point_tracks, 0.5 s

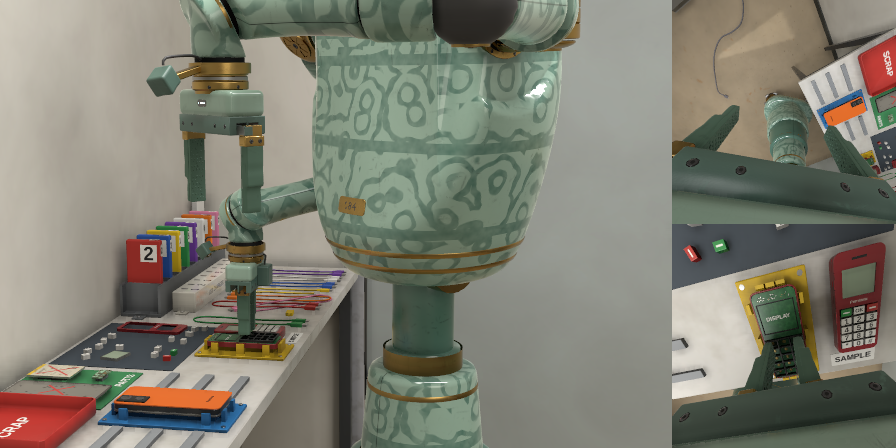R -161 183 1718, 0 99 16, 17 -16 97, 25. L -130 -32 1091, 0 99 16, -61 -12 78, 110. Base. Camera 503, 0 -99 -16
0: (245.2, 259.2, 1.699)
1: (242.7, 327.8, 1.696)
2: (249.2, 321.3, 1.740)
10: (219.4, 89.6, 1.072)
11: (193.6, 189.8, 1.142)
12: (252.7, 201.3, 1.040)
base: (0.000, 0.000, 0.000)

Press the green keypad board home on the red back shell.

0: (245.6, 261.1, 1.700)
1: (244.9, 327.7, 1.709)
2: (247.8, 324.8, 1.729)
10: (219.3, 89.7, 1.072)
11: (193.5, 189.9, 1.141)
12: (252.6, 201.4, 1.040)
